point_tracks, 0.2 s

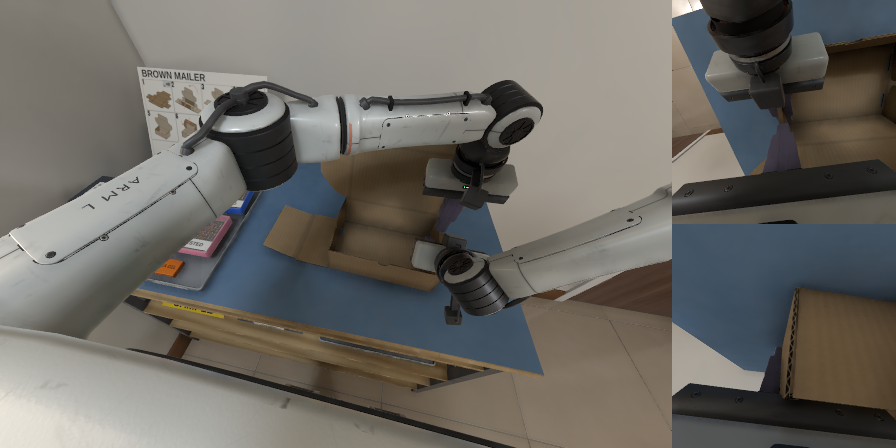R 238 45 557, 19 -15 97, -97 -20 16, 10. L 235 1 497, 11 53 84, -96 -15 22, 0. Base. Head 12 50. Camera 479, 0 -65 -76
0: (444.7, 255.2, 0.441)
1: (437.1, 242.3, 0.555)
2: (424.8, 239.8, 0.559)
10: (460.3, 187.9, 0.396)
11: (435.9, 222.8, 0.499)
12: (445.6, 224.2, 0.495)
base: (0.000, 0.000, 0.000)
head: (0.210, 0.874)

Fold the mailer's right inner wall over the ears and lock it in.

0: (441.1, 262.9, 0.461)
1: (436.2, 244.9, 0.571)
2: (425.5, 242.7, 0.576)
10: (458.2, 191.4, 0.406)
11: (434.5, 225.2, 0.509)
12: (443.9, 226.6, 0.505)
